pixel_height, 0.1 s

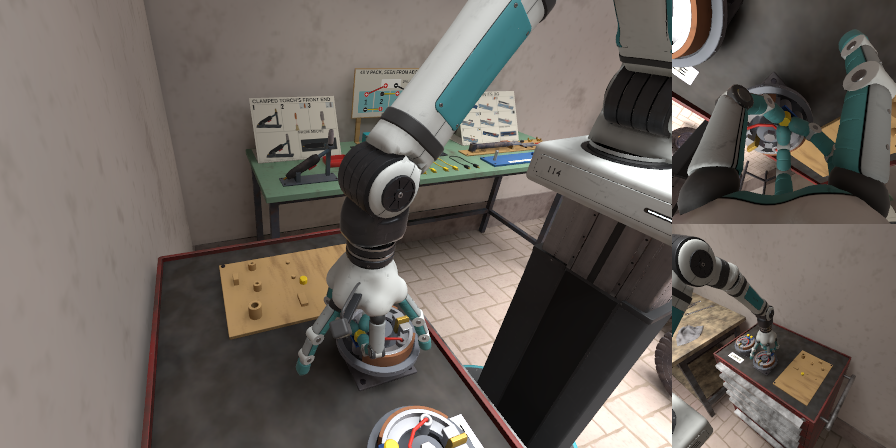R 56 409 351, 1 100 0, -25 0 97, 11, tips 0 -12 131, 89 -29 145, 8 12 133, -8 11 132, -89 -29 145. Base. Camera 476, 3 52 85, 100 -5 0

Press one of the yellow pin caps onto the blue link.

R359338064500500500489t500511492i500500500m493489491r508491492l499500500 B500500500
